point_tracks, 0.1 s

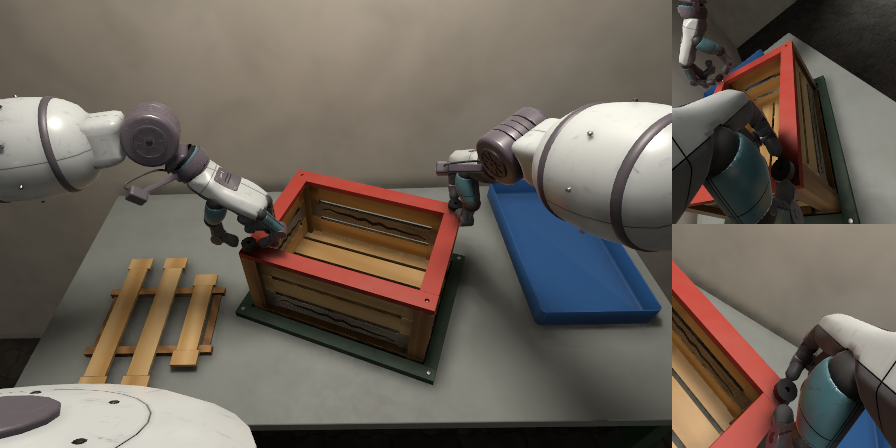R 238 -30 834, 2 72 70, 2 -70 72, 19, tips 24 31 134, 25 86 135, 9 55 93. L -157 37 780, 3 70 71, -100 -2 7, 20, tips 25 -30 133, 26 -87 135, 9 -54 93. Base. Camera 764, -3 -71 -71
0: (469.0, 156.9, 0.750)
1: (458.8, 214.5, 0.820)
2: (455.0, 201.0, 0.848)
3: (0.024, 0.031, 0.134)
4: (0.025, 0.086, 0.135)
5: (0.009, 0.055, 0.093)
10: (236.3, 194.1, 0.694)
11: (238.4, 243.0, 0.781)
12: (260.0, 243.6, 0.778)
13: (0.025, -0.030, 0.133)
14: (0.026, -0.087, 0.135)
15: (0.009, -0.054, 0.093)
base: (0.000, 0.000, 0.000)

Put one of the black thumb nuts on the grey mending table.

0: (468.3, 156.6, 0.749)
1: (455.7, 213.8, 0.820)
2: (457.3, 200.8, 0.847)
4: (0.025, 0.086, 0.134)
5: (0.009, 0.054, 0.092)
10: (237.0, 193.8, 0.695)
11: (240.0, 240.9, 0.785)
12: (259.6, 245.8, 0.775)
13: (0.025, -0.029, 0.133)
